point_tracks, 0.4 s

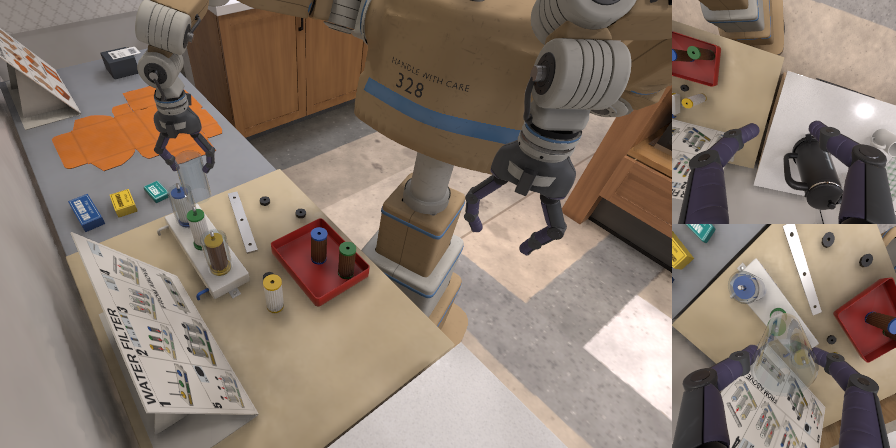R -327 -129 940, -3 69 72, 100 6 -2, 52, tips 0 -34 146, 0 34 146. L 232 15 586, -3 69 72, 83 42 -37, 54, tips 0 35 146, 0 -35 147. Base. Camera 888, 4 -69 -72
0: (175.8, 118.7, 0.853)
1: (173.2, 164.4, 0.940)
2: (204.9, 166.3, 0.939)
3: (0.000, -0.034, 0.146)
4: (0.000, 0.034, 0.146)
10: (533.3, 165.7, 0.499)
11: (527.4, 245.2, 0.572)
12: (476.1, 222.3, 0.599)
13: (0.000, 0.035, 0.146)
14: (0.000, -0.035, 0.147)
base: (0.000, 0.000, 0.000)

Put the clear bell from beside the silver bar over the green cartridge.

0: (170.6, 132.3, 0.865)
1: (171.1, 176.2, 0.952)
2: (196.0, 178.0, 0.951)
3: (0.000, -0.011, 0.140)
4: (0.000, 0.001, 0.136)
10: (533.7, 165.7, 0.499)
11: (527.7, 245.1, 0.572)
12: (476.3, 222.2, 0.599)
